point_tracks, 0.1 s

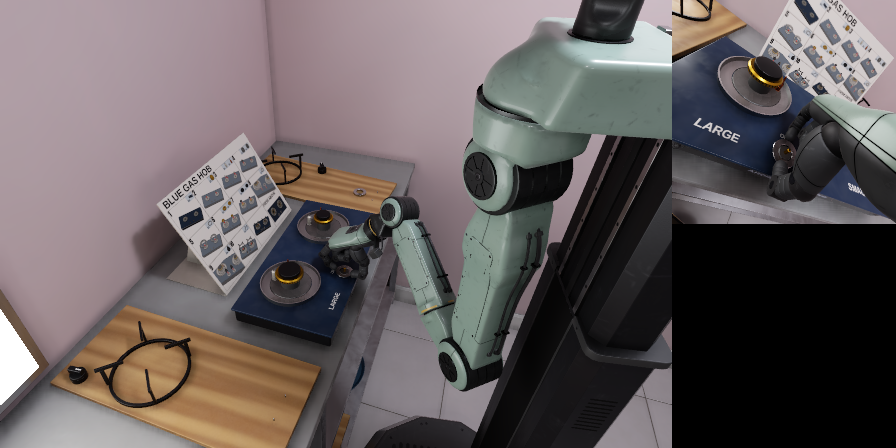R 21 129 1155, -2 80 60, -88 -30 36, 23, tips 22 27 129, 22 84 131, 8 54 76, -13 52 67. Base. Camera 865, 1 -80 -61
0: (344.7, 236.3, 1.083)
1: (350.3, 274.4, 1.147)
2: (335.8, 268.9, 1.163)
3: (0.022, 0.027, 0.129)
4: (0.022, 0.084, 0.131)
5: (0.008, 0.054, 0.076)
6: (-0.013, 0.052, 0.067)
base: (0.000, 0.000, 0.000)

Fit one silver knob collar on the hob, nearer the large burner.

0: (344.6, 236.6, 1.084)
1: (347.7, 273.7, 1.150)
2: (338.3, 270.1, 1.161)
3: (0.022, 0.028, 0.129)
4: (0.023, 0.082, 0.130)
